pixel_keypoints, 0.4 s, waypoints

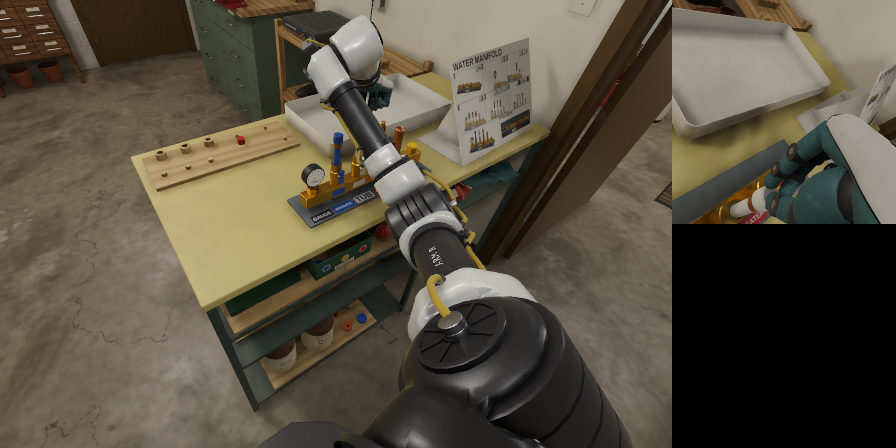R 60 -245 764, -3 65 76, 42 -68 60, 0, tips 15 38 124, 24 53 126, 6 53 125, -10 40 66, -21 39 60. Base. Head -50 44. Camera 605, 5 -69 -73

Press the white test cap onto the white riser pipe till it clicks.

R529273515522353511526345516t500508498i499495499m500495499r500500499l500501499 B500500500 E501500
